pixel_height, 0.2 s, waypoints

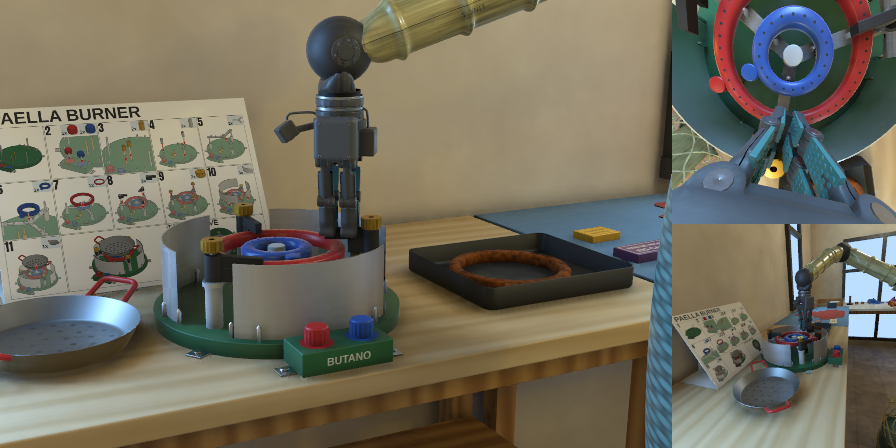R 5 294 1224, 0 100 1, 19 -1 98, 9. Base. Camera 406, 0 24 97, 100 0 0

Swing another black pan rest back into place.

R338222112499490500491 B500500500
